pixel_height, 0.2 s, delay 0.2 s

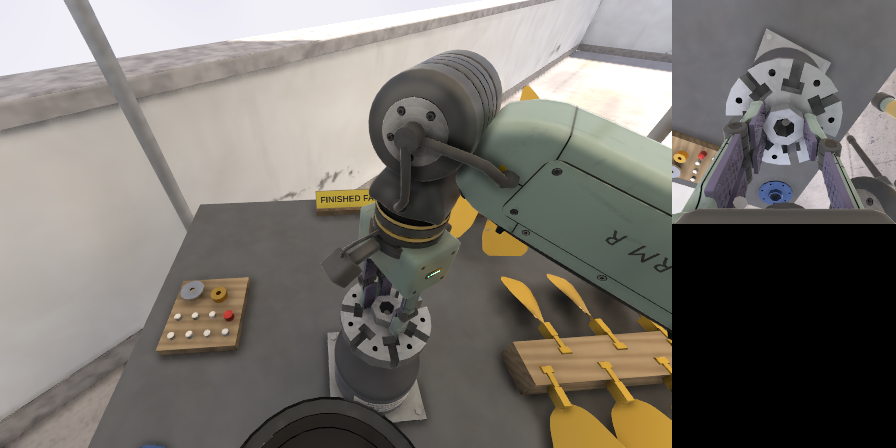R 66 318 181, 0 100 0, 49 0 -87, 36. Base. Camera 557, 0 69 73, 100 0 0

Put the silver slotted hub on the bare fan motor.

R385308233500501500489
